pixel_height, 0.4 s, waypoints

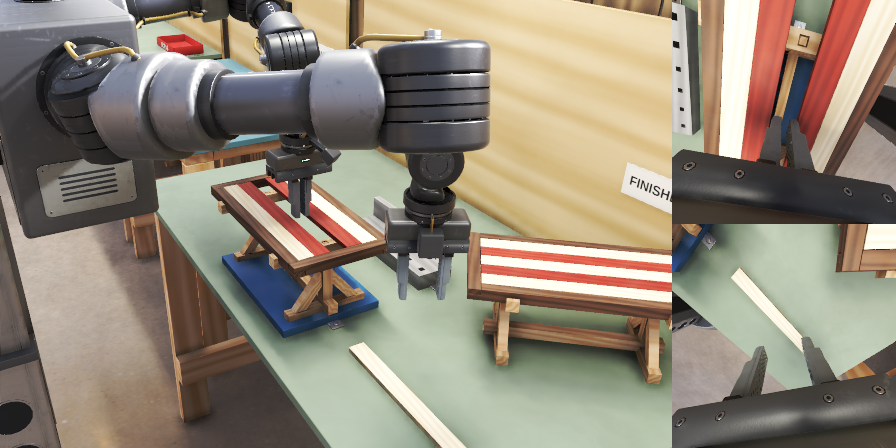R 128 516 798, 0 100 0, 100 0 2, 44. L -61 536 1096, 1 100 0, -87 0 -50, 9. Base. Camera 714, 0 46 89, 100 -1 0

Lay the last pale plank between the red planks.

R384324102500451500500 L271173198500482500501 B500500500
